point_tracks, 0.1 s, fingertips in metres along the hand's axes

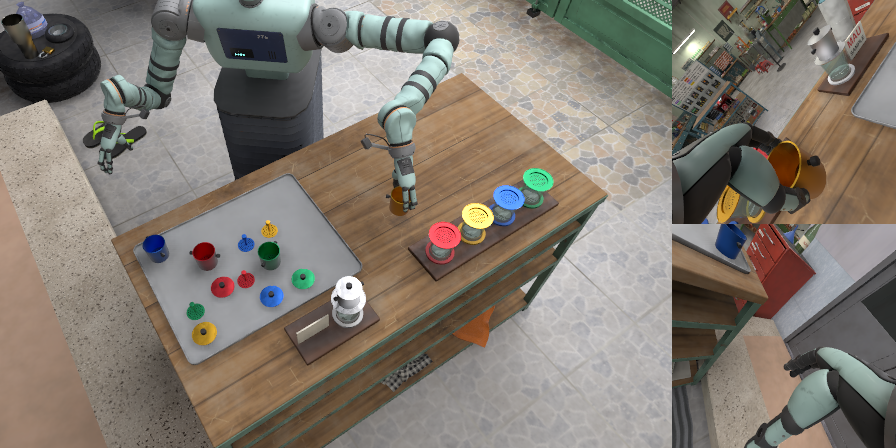R -637 -191 1549, 0 57 82, -44 74 -51, 81, tips 13 -10 103, 18 89 104, 3 90 105. L 166 -69 1338, -1 57 82, -36 -77 53, 49, tips 13 -13 104, 18 -77 107, 3 -73 106. Base. Camera 1961, 0 -57 -82
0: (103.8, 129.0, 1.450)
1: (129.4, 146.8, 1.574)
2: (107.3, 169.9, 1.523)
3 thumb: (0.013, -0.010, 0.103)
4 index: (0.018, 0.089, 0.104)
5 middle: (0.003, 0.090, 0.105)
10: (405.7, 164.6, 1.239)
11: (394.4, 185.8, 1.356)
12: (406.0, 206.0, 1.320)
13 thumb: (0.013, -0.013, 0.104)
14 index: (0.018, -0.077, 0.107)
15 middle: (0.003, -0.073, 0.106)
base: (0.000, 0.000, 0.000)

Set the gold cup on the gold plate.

0: (103.7, 129.1, 1.450)
1: (129.4, 146.8, 1.574)
2: (107.2, 170.0, 1.523)
10: (434.5, 163.7, 1.223)
11: (420.0, 188.3, 1.334)
12: (434.3, 202.3, 1.309)
13 thumb: (0.013, -0.027, 0.102)
14 index: (0.017, -0.074, 0.107)
15 middle: (0.003, -0.062, 0.104)
